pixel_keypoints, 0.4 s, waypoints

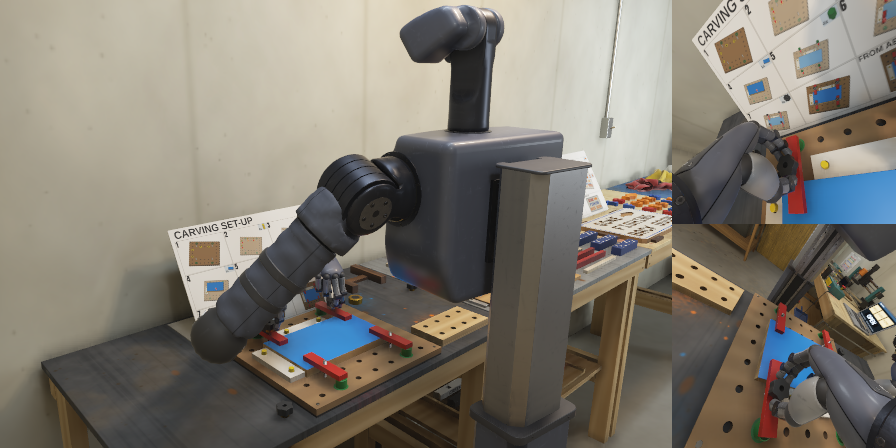R -8 196 1459, 0 97 26, 42 24 -87, 29, tips 16 24 125, 24 68 125, 7 67 126, -9 40 66, -21 39 60. L -156 230 1331, 0 96 27, 87 13 -47, 25, tips 14 -26 124, 23 -66 125, 6 -66 125, -10 -40 64, -21 -39 57. Base. Camera 628, 0 -96 -26

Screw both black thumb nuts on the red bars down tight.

R496546500498609496495615506t501522494i499491498m499491497r500500495l500500497 L431574501434650498431642502t501482495i499509498m500509497r500500495l501499497 B500500500
